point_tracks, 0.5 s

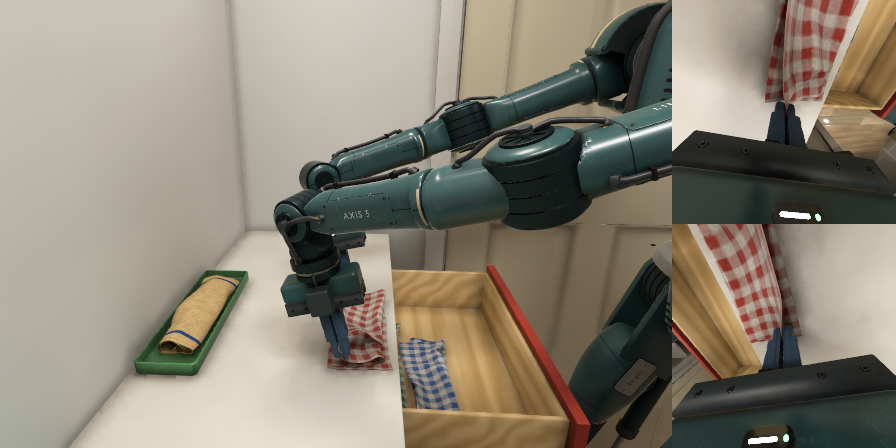R 20 111 873, 24 93 29, -96 19 20, 2. L 7 182 671, 25 93 27, 96 -21 -19, 2. Base. Camera 1208, 0 -95 -32
0: (330.0, 223.1, 0.838)
1: (350.8, 279.7, 0.871)
2: (339.8, 281.6, 0.875)
10: (318.5, 273.2, 0.639)
11: (346.9, 344.6, 0.669)
12: (332.8, 347.0, 0.673)
base: (0.000, 0.000, 0.000)

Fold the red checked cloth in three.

0: (329.6, 223.2, 0.838)
1: (350.3, 279.8, 0.870)
2: (340.3, 281.6, 0.874)
10: (317.8, 274.8, 0.636)
11: (346.5, 346.3, 0.667)
12: (333.5, 348.5, 0.671)
